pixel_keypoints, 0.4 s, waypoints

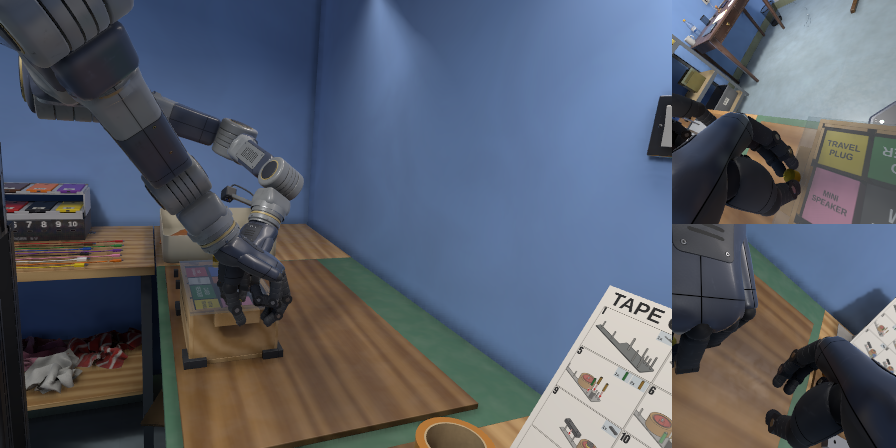R -125 142 693, -8 97 21, 92 -1 39, 24, tips 15 27 124, 24 66 125, 6 66 125, -10 40 66, -21 39 60. L -179 132 816, -8 97 21, 38 -17 91, 9, tips 15 -34 125, 24 -58 126, 6 -59 126, -10 -41 61, -22 -40 55. Base. Camera 462, 8 -97 -22

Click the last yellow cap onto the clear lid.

R421523500405638501430634498t500500500i500499500m500499500r500500500l500500499 L401486516405577518394584512t500503499i500496499m500497499r500500502l500500501
